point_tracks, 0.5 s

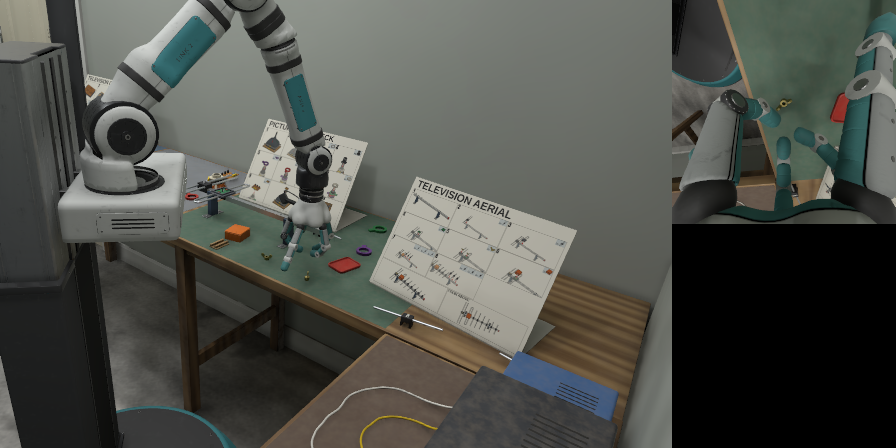R -73 74 1314, -8 91 41, 99 12 -8, 24, tips 0 -20 132, 110 -36 132, 12 16 133, -12 16 133, -110 -36 131. Base. Camera 676, 7 -91 -40
0: (309.3, 208.5, 1.265)
1: (298.0, 250.7, 1.316)
2: (315.1, 252.9, 1.312)
3: (0.000, -0.020, 0.132)
4: (0.110, -0.036, 0.132)
5: (0.012, 0.016, 0.133)
6: (-0.012, 0.016, 0.133)
7: (-0.110, -0.036, 0.131)
base: (0.000, 0.000, 0.000)

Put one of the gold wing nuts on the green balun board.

0: (309.5, 217.9, 1.273)
1: (298.7, 259.8, 1.323)
2: (315.5, 261.8, 1.319)
3: (0.000, -0.019, 0.133)
4: (0.113, -0.037, 0.129)
5: (0.012, 0.016, 0.132)
6: (-0.012, 0.016, 0.132)
7: (-0.113, -0.037, 0.129)
